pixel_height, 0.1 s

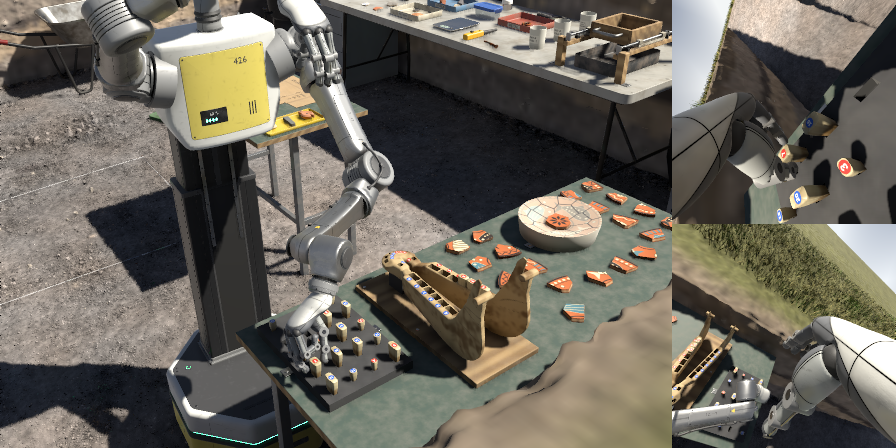R -58 451 1335, 0 100 0, 48 0 -88, 104, tips 9 -10 133, 25 112 135, 7 113 135, -11 113 131. L -95 1021 1121, 24 91 -35, 83 0 56, 16, tips 15 -28 134, 16 -73 136, 7 -47 80, -11 -44 71. Base. Camera 1055, -2 52 85, 100 5 0

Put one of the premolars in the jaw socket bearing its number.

R316068604 L313361035500500500499t500500500i501501500m500500500r500500500 B500500500
